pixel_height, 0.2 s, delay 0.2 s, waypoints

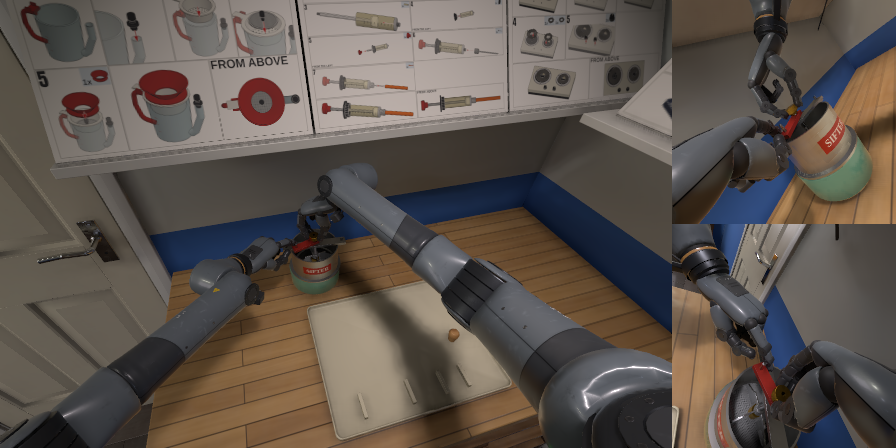R -55 569 610, -1 100 -1, -89 -1 46, 17, tips 17 31 123, 25 64 125, 6 63 124, -13 40 61. L -147 624 558, 21 88 41, -40 47 -79, 0, tips 35 -77 94, 30 -110 120, 6 -40 65, -13 -37 60. Base. Camera 743, 0 66 75, 100 0 0

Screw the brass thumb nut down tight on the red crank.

R313234174499589500486t502514496i499492498m500493498r500501496 L278265110496498503500t501499500i499514504m500500500r500500500 B500500500
